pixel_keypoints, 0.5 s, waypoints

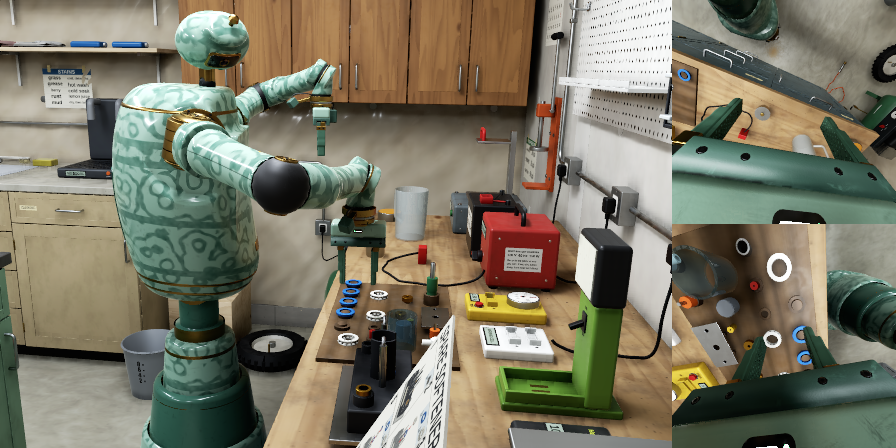R 46 112 1313, -1 97 23, -99 -3 10, 53. L -44 -219 1831, -1 97 24, -4 -24 97, 110. Base. Camera 542, 1 -97 -24

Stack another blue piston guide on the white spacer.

R516501582530579581498577580 L484325500484383500484391500 B500500499
